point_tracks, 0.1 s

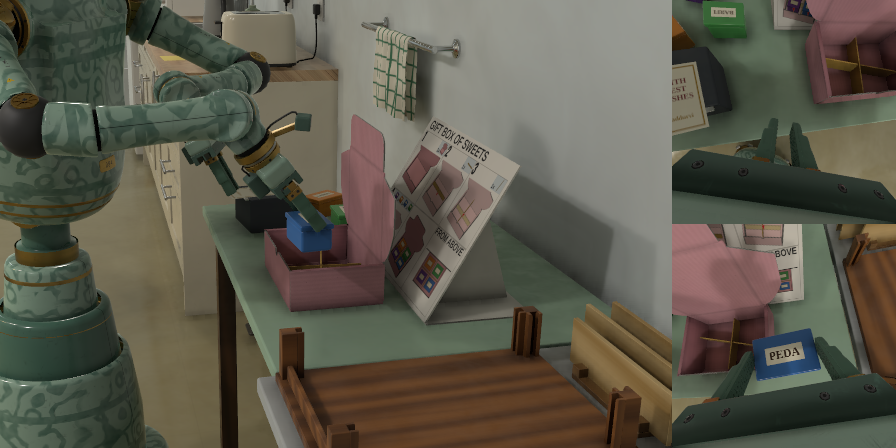R -46 -15 1526, 55 71 45, 35 29 -89, 83. L -208 -73 1887, 48 85 21, -8 28 -96, 18. Base. Camera 1412, 1 -95 -30
0: (262.9, 158.0, 1.472)
1: (296.2, 204.5, 1.572)
2: (317.4, 222.8, 1.480)
10: (199.0, 133.2, 1.862)
11: (228.0, 188.6, 1.869)
12: (231.5, 183.9, 1.905)
base: (0.000, 0.000, 0.000)

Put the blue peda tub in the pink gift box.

0: (261.5, 155.3, 1.475)
1: (296.1, 202.8, 1.570)
2: (315.1, 218.9, 1.487)
10: (198.1, 132.2, 1.865)
11: (227.1, 187.6, 1.872)
12: (230.7, 182.9, 1.908)
base: (-0.018, 0.027, 0.002)
